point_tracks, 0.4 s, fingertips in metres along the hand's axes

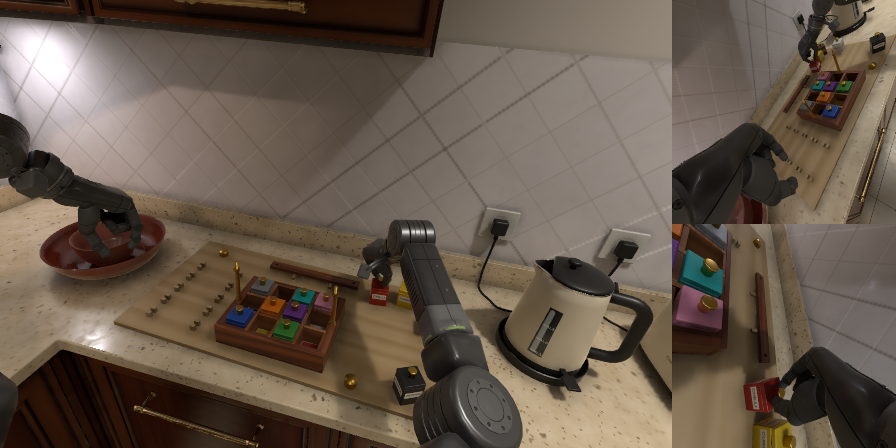R 108 131 827, 21 74 64, -56 -45 70, 3, tips 15 33 124, 16 57 126, 7 44 73, -10 41 65, -21 39 59. L -387 40 614, -8 87 48, -71 29 -64, 14, tips 15 -26 124, 15 -68 125, 7 -43 74, -10 -40 66, -22 -39 59. Base. Camera 588, 8 -87 -49
0: (373.3, 242.2, 0.751)
1: (383.2, 280.1, 0.819)
2: (377.0, 274.8, 0.835)
3 thumb: (0.015, 0.033, 0.124)
4 index: (0.016, 0.057, 0.126)
5 middle: (0.007, 0.044, 0.073)
6 ring: (-0.010, 0.041, 0.065)
7 little: (-0.021, 0.039, 0.059)
10: (100.7, 182.7, 0.556)
11: (106.8, 248.5, 0.603)
12: (128.3, 242.1, 0.625)
13 thumb: (0.015, -0.026, 0.124)
14 index: (0.015, -0.068, 0.125)
15 middle: (0.007, -0.043, 0.074)
16 ring: (-0.010, -0.040, 0.066)
17 little: (-0.022, -0.039, 0.059)
base: (0.000, 0.000, 0.000)

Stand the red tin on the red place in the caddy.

0: (369.9, 221.3, 0.724)
1: (380.1, 262.0, 0.794)
2: (374.6, 257.5, 0.808)
3 thumb: (0.016, 0.041, 0.122)
4 index: (0.018, 0.048, 0.123)
5 middle: (0.007, 0.044, 0.069)
6 ring: (-0.010, 0.040, 0.060)
7 little: (-0.020, 0.039, 0.055)
10: (101.1, 182.7, 0.556)
11: (107.0, 248.6, 0.603)
12: (128.8, 242.1, 0.625)
14 index: (0.015, -0.067, 0.125)
15 middle: (0.007, -0.043, 0.073)
17 little: (-0.021, -0.039, 0.059)
